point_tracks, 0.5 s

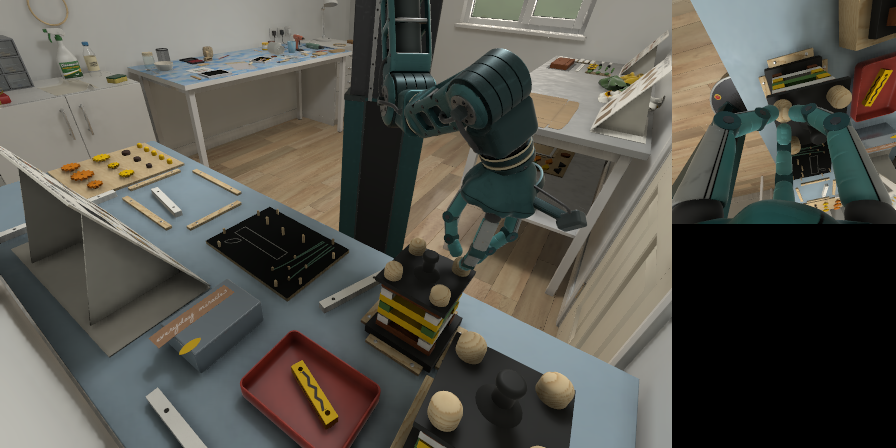R 197 46 520, -15 81 57, -98 -4 -21, 15, tips 0 -16 152, 13 8 153, -14 8 153. Base. Camera 501, 3 -81 -58
0: (500.6, 183.7, 0.452)
1: (477.0, 253.9, 0.524)
2: (456.0, 253.4, 0.516)
3: (0.000, -0.016, 0.152)
4: (0.013, 0.008, 0.153)
5: (-0.014, 0.008, 0.153)
base: (0.000, 0.000, 0.000)

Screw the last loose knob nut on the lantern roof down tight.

0: (496.8, 190.8, 0.458)
1: (475.7, 262.3, 0.524)
2: (452.3, 255.9, 0.528)
4: (0.015, 0.008, 0.153)
